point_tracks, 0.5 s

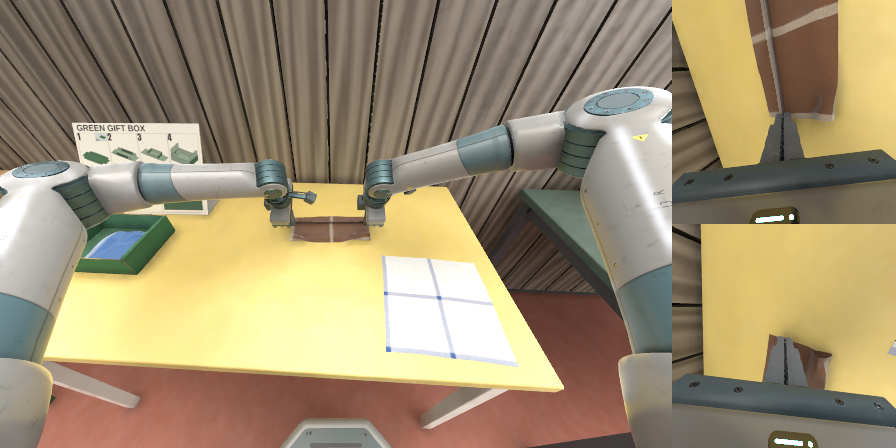R 104 -10 745, 0 35 94, 1 94 -35, 2. L -148 -9 742, -1 35 94, 1 94 -35, 2. Base. Head 0 41. Camera 506, 0 -75 -66
0: (371.7, 204.6, 0.632)
1: (366.1, 216.9, 0.749)
2: (366.5, 223.1, 0.741)
10: (282.9, 205.1, 0.630)
11: (290.2, 223.5, 0.739)
12: (290.6, 217.3, 0.746)
base: (0.000, 0.000, 0.000)
head: (-0.002, 0.722)

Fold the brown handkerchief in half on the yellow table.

0: (370.3, 192.3, 0.660)
1: (365.5, 216.7, 0.759)
2: (366.3, 222.1, 0.743)
10: (284.8, 192.8, 0.657)
11: (290.4, 222.6, 0.740)
12: (291.2, 217.3, 0.756)
head: (-0.005, 0.722)
